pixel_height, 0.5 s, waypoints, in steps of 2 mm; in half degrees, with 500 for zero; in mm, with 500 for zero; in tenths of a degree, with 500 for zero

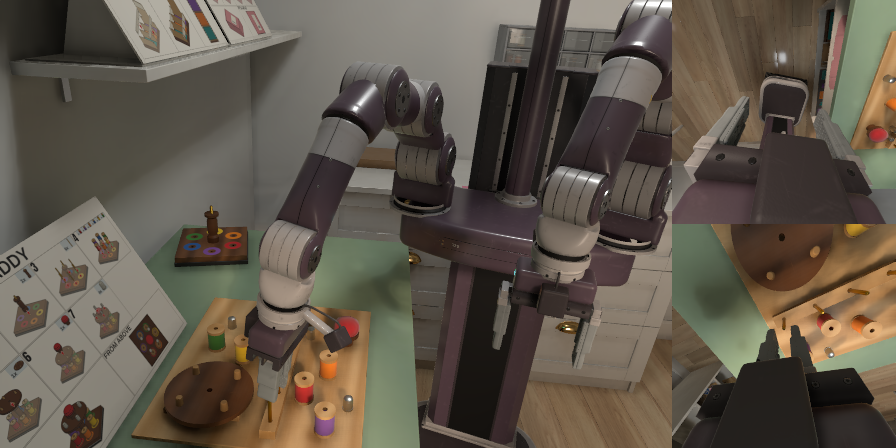R -70 501 554, -11 99 4, 35 0 94, 21. L 298 422 558, 0 100 0, -93 0 36, 94. Base. Camera 1377, 2 41 91, 100 -4 0

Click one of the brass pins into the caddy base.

R268403418500502500500 L536345478500500500500
